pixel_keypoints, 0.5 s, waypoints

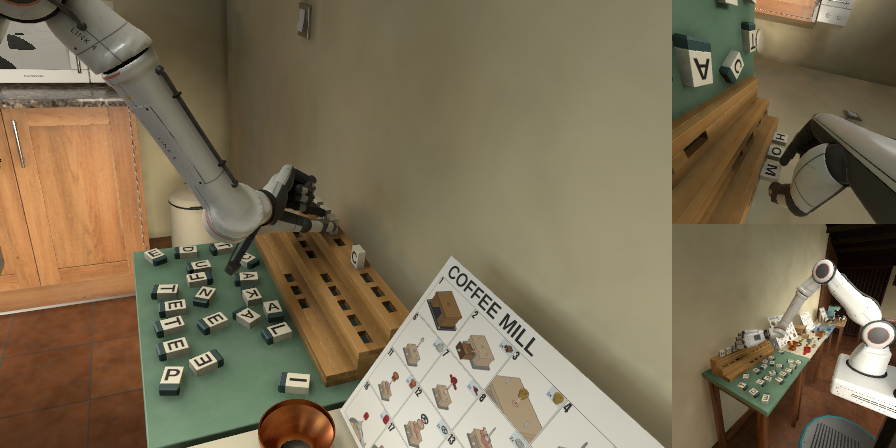R -29 -12 1073, 78 23 58, -39 -54 75, 18, tips 21 38 176, 21 93 178, 9 62 93, -14 59 84, -31 58 76. Base. Camera 620, 8 -89 -46

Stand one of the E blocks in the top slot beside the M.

R444451443494507418496483423t500500500i500502500m500499510r500497509l501497508 B500500500
